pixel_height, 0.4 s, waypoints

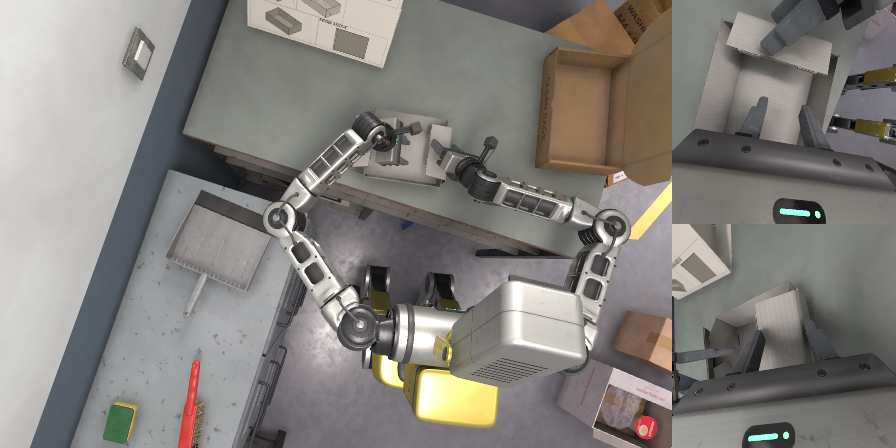R 308 1167 298, -24 73 64, 91 40 -12, 56. L 196 1159 280, 53 85 -6, -11 0 -99, 44. Base. Camera 1256, 1 100 7, 100 -1 0

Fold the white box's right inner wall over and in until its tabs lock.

R443146081498499501499 L407119098499503500500 B499500500
